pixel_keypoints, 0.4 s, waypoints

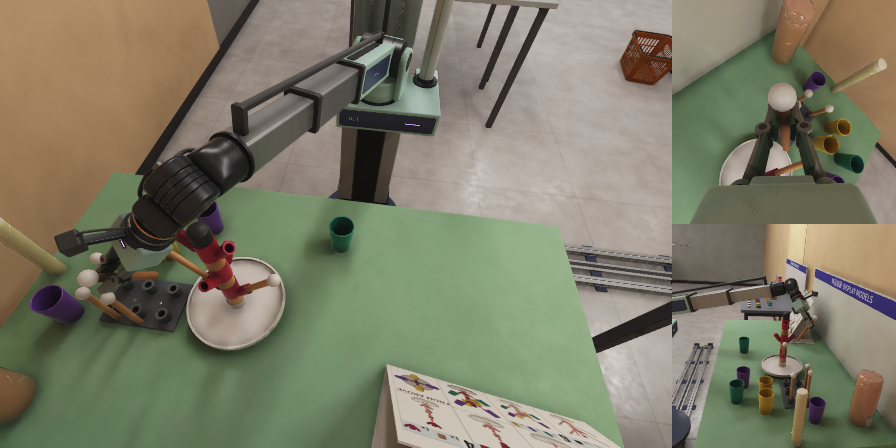R -366 88 533, -71 58 39, -56 -81 18, 12. Base. Camera 815, 2 -58 -82

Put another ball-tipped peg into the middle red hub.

R346569408314633445307617436 B500500500
